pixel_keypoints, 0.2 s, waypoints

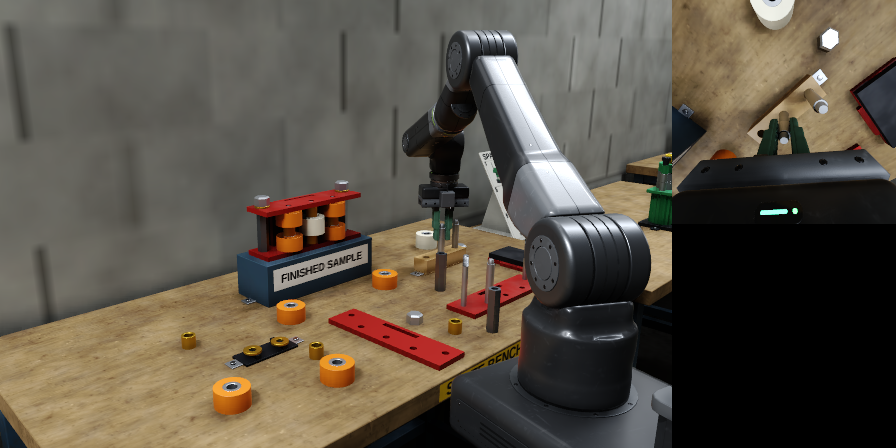R 253 26 1502, 0 96 26, 100 -2 8, 15. Base. Camera 504, -1 -96 -26

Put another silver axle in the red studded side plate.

R606428496600502496608501495
